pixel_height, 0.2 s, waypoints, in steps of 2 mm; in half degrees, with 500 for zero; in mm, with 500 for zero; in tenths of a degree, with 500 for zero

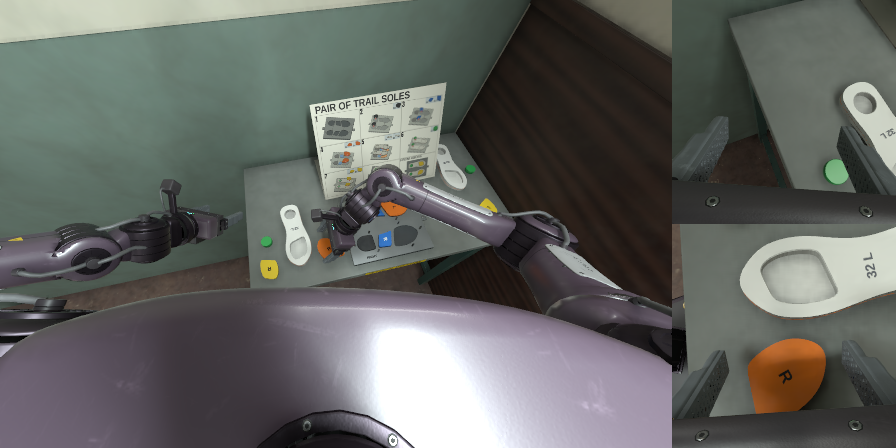R -34 622 248, -46 88 -9, -20 0 98, 90. L -302 518 295, 16 72 68, 98 -1 -22, 86. Base. Camera 1533, 0 89 45, 100 0 0

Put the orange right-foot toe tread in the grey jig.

R323244450500502500500 L221212508 B500500500
